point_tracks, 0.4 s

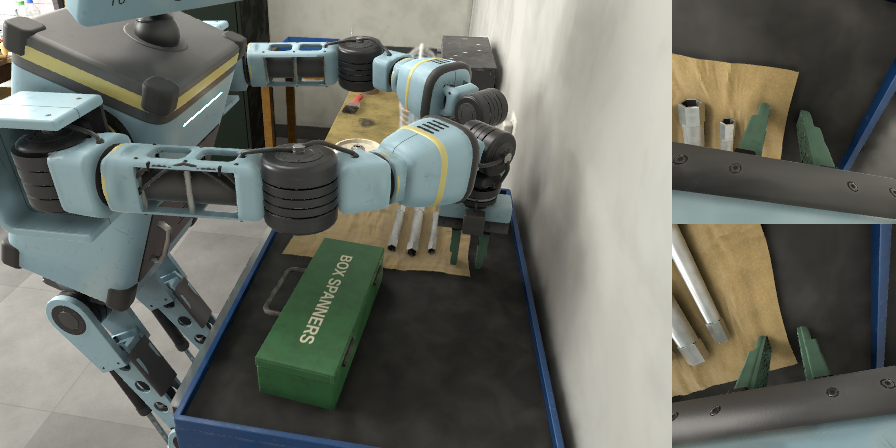R 226 60 903, 1 84 54, 97 12 -19, 31. L 258 -25 1039, 0 84 54, 98 12 -19, 31. Base. Camera 545, 0 -85 -53
0: (474.9, 197.3, 0.839)
1: (450.5, 255.8, 0.908)
2: (480.5, 259.5, 0.898)
10: (473.2, 155.1, 0.974)
11: (478.1, 211.7, 1.034)
12: (451.8, 208.9, 1.044)
base: (0.000, 0.000, 0.000)

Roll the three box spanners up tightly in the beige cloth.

0: (475.1, 199.6, 0.841)
1: (459.0, 258.7, 0.907)
2: (470.8, 260.3, 0.904)
10: (472.2, 157.0, 0.977)
11: (469.1, 212.5, 1.039)
12: (458.8, 211.4, 1.043)
